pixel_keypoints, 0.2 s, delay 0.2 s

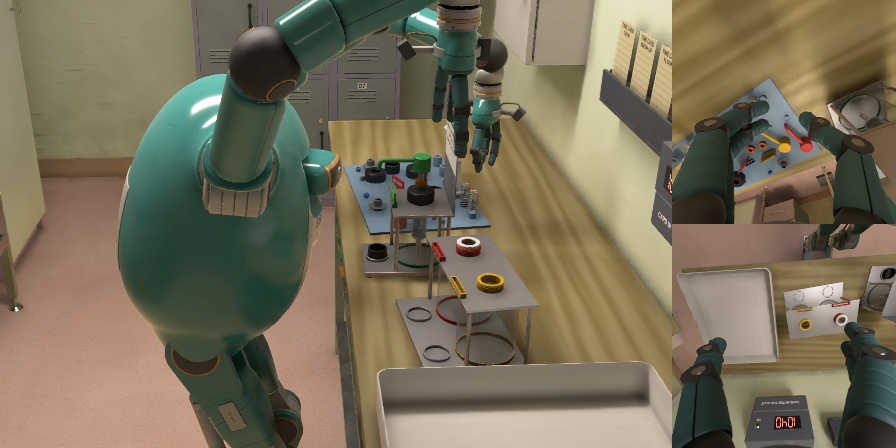R 168 -138 1256, 0 90 43, -4 -43 90, 126, tips 0 -75 146, 12 74 147, -12 74 147. L 321 -137 1900, 1 91 42, -48 37 -79, 33, tips 0 25 146, 12 -24 147, -12 -24 147. Base. Camera 868, 0 -90 -43

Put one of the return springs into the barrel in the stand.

R619234500 L634340555627419557636411552t500500500i500500500m500500500 B500500500
